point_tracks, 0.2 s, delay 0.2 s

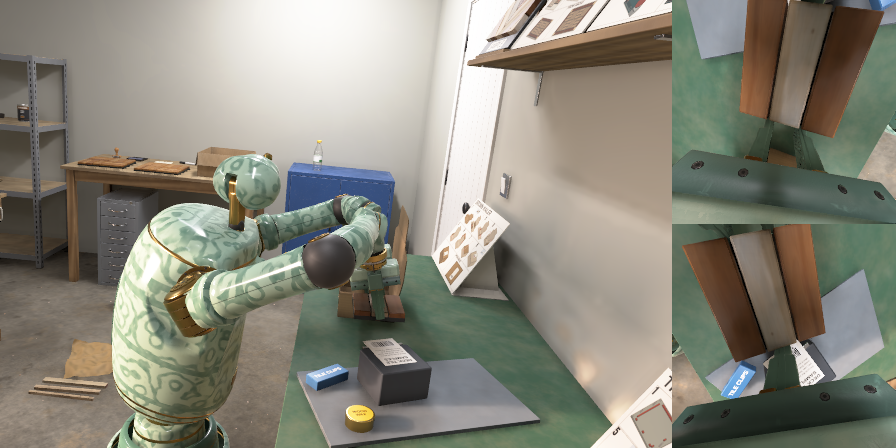R 101 206 1233, 15 95 26, 99 -14 -5, 0. L 99 179 1370, 15 97 20, -99 14 6, 28. Base. Camera 632, 10 -96 -24
0: (372.0, 263.7, 1.202)
1: (374.4, 312.7, 1.234)
2: (383.0, 311.6, 1.233)
10: (367.4, 247.7, 1.347)
11: (364.4, 293.8, 1.372)
12: (383.1, 291.3, 1.369)
base: (0.000, 0.000, 0.000)

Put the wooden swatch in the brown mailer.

0: (371.9, 262.9, 1.203)
1: (374.4, 311.6, 1.236)
2: (382.9, 310.5, 1.235)
10: (366.9, 247.5, 1.345)
11: (363.9, 293.8, 1.369)
12: (382.5, 291.4, 1.366)
base: (0.000, 0.006, 0.000)
